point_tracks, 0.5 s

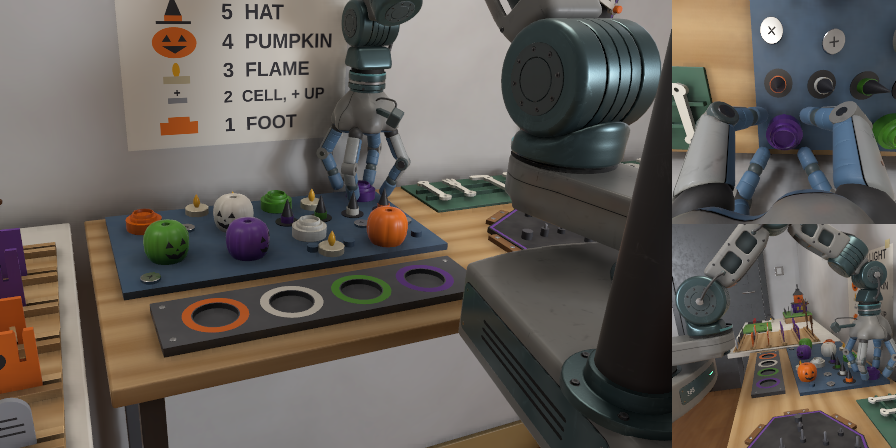R 43 -69 1063, -4 92 38, -94 -16 30, 64, tips 0 -42 158, 41 0 157, 0 41 157, -42 0 157. Camera 377, 4 -92 -38
0: (364.3, 112.6, 1.017)
1: (384.1, 186.2, 1.050)
2: (337.0, 179.1, 1.075)
3: (0.000, -0.042, 0.158)
4: (0.041, 0.000, 0.157)
5: (0.000, 0.041, 0.157)
6: (-0.042, 0.000, 0.157)

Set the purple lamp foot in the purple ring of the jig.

0: (364.4, 113.7, 1.017)
1: (381.2, 186.8, 1.052)
2: (340.1, 180.6, 1.074)
3: (0.000, -0.037, 0.157)
4: (0.036, 0.000, 0.157)
5: (0.000, 0.036, 0.157)
6: (-0.037, 0.000, 0.157)
